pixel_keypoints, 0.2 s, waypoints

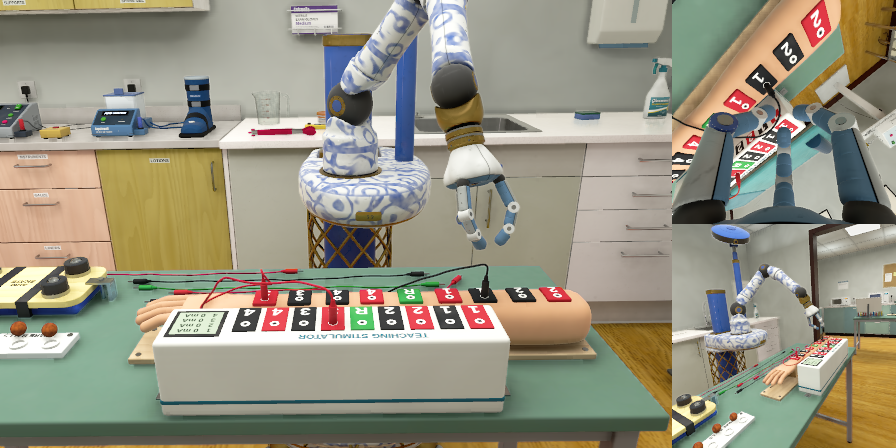R 237 24 822, 18 98 -9, 30 -14 -94, 24, tips 0 -20 147, 17 10 146, -18 10 147. Base. Camera 1297, -2 -94 -34

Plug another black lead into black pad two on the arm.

R631409493641521491658514484t500500500i500500500m500500501 B500500500
